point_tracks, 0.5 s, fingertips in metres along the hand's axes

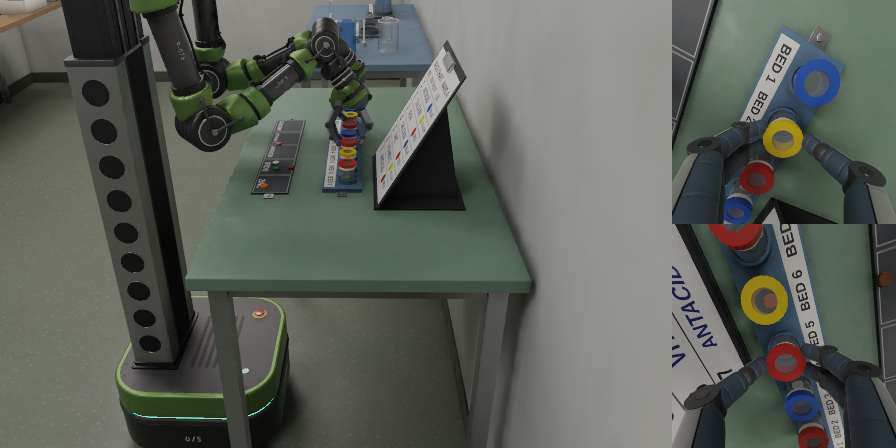R 34 -217 1575, 2 87 49, -97 -11 23, 34, tips 0 -25 145, 12 26 146, -12 26 146. L 42 -316 1748, 2 87 49, 93 -20 31, 34, tips 0 26 145, 12 -25 146, -12 -25 146. Base. Camera 655, -2 -87 -49
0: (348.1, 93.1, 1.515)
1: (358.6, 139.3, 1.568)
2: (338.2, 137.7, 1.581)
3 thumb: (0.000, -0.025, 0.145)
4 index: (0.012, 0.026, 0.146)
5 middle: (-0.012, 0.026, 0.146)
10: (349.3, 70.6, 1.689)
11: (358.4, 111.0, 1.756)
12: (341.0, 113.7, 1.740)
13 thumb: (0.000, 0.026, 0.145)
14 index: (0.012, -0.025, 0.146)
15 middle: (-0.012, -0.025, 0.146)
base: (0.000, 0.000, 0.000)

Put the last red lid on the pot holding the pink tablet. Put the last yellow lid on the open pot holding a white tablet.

0: (348.4, 93.9, 1.517)
1: (358.4, 140.0, 1.570)
2: (339.1, 138.5, 1.582)
3 thumb: (0.000, -0.026, 0.145)
4 index: (0.012, 0.025, 0.146)
5 middle: (-0.012, 0.025, 0.146)
10: (349.3, 71.5, 1.690)
11: (356.2, 112.2, 1.755)
12: (343.4, 114.2, 1.743)
13 thumb: (0.000, 0.025, 0.145)
14 index: (0.012, -0.025, 0.147)
15 middle: (-0.012, -0.025, 0.147)
